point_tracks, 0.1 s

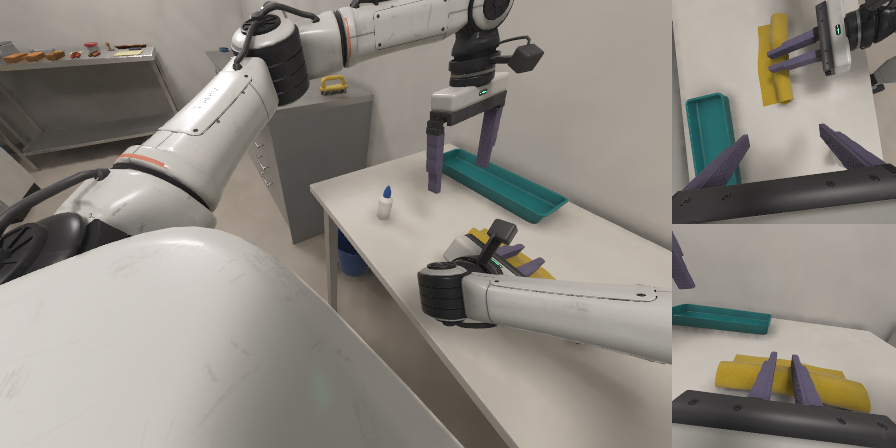R 360 63 426, 85 -9 52, 46 63 -63, 26. L 259 -106 469, 22 77 60, -87 44 -25, 128. Base. Camera 388, 0 -72 -70
0: (494.3, 268.7, 0.364)
1: (512.9, 247.7, 0.441)
2: (536.9, 265.1, 0.411)
10: (466.1, 110.9, 0.397)
11: (431.7, 186.1, 0.451)
12: (483.2, 159.3, 0.487)
base: (0.000, 0.000, 0.000)

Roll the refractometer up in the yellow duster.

0: (496.6, 268.9, 0.371)
1: (513.7, 248.8, 0.450)
2: (537.4, 265.8, 0.420)
10: (466.1, 111.3, 0.398)
11: (431.8, 186.3, 0.452)
12: (483.1, 159.5, 0.488)
